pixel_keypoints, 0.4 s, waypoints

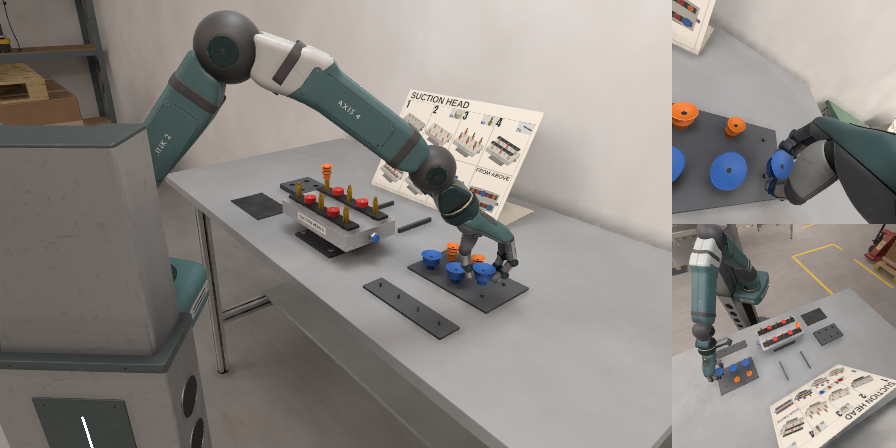R 268 90 871, 1 90 43, 100 -2 2, 27, tips 15 25 124, 24 67 125, 6 67 126. Base. Camera 511, -1 -90 -43

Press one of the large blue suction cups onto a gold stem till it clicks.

R612414528597506525614505528t501517496i499492497m500490497 B500500500
